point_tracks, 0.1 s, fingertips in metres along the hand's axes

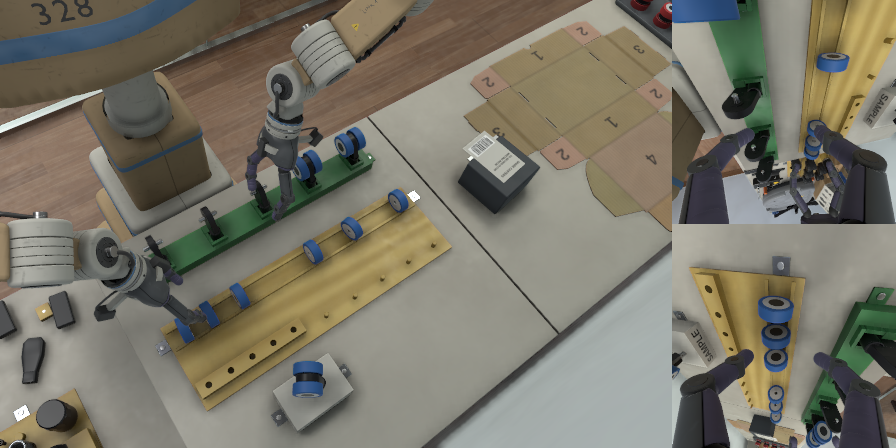R -253 126 879, 31 36 88, -59 -65 48, 70, tips 0 -44 146, 0 43 147. L -131 -47 943, -28 74 61, 59 64 -50, 70, tips 0 43 146, 0 -43 146. Base. Camera 942, 9 -46 -88
0: (141.8, 277.6, 0.774)
1: (198.8, 316.1, 0.858)
2: (175.0, 278.2, 0.900)
3 thumb: (0.000, -0.044, 0.146)
4 index: (0.000, 0.043, 0.147)
10: (277.6, 142.9, 0.870)
11: (276.7, 212.9, 0.921)
12: (251.4, 182.8, 0.966)
13 thumb: (0.000, 0.043, 0.146)
14 index: (0.000, -0.043, 0.146)
base: (0.000, 0.000, 0.000)

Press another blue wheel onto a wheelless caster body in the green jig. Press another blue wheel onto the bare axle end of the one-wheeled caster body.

0: (156.1, 274.4, 0.782)
1: (211.3, 312.9, 0.865)
2: (187.0, 275.3, 0.909)
3 thumb: (0.000, -0.043, 0.146)
10: (308.1, 141.6, 0.888)
11: (305.4, 210.2, 0.940)
12: (279.2, 180.8, 0.984)
